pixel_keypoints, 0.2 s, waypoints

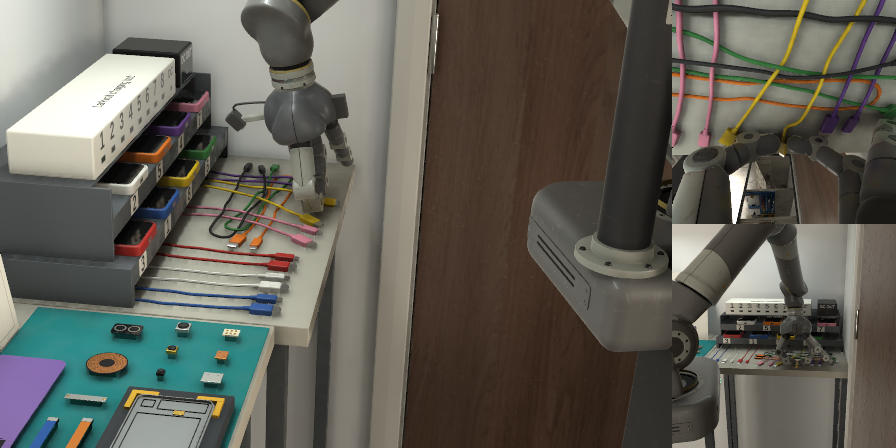R -25 -33 1502, 17 89 42, 11 -45 89, 7, tips 0 -17 158, 30 121 160, 0 14 160, -30 122 160. Base. Camera 1415, 4 -92 -39

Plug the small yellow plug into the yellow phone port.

R466347500480469502482460498t500505500i500504496m500495500r500504496
